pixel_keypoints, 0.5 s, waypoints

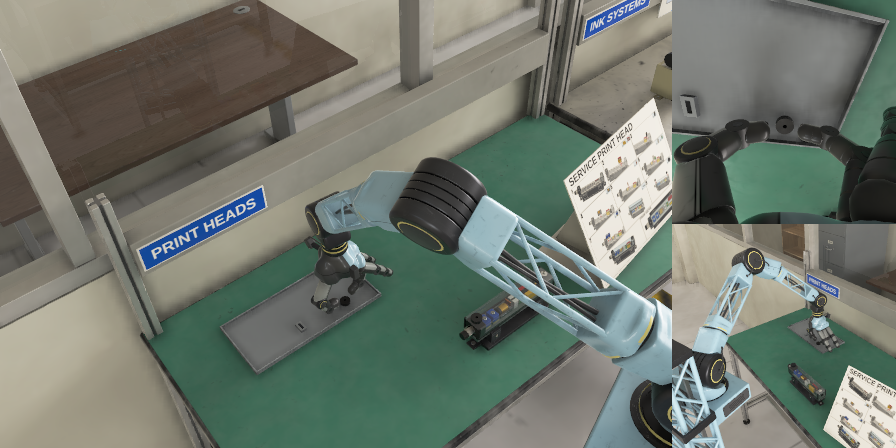R 19 179 1651, 12 72 69, 73 -53 43, 33, tips 0 -29 157, 30 124 157, 0 27 160, -30 125 157. Base. Camera 1279, -8 -73 -68

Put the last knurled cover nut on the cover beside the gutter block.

R502565506502622508514608504t500505500i500500500m500492500r500500500
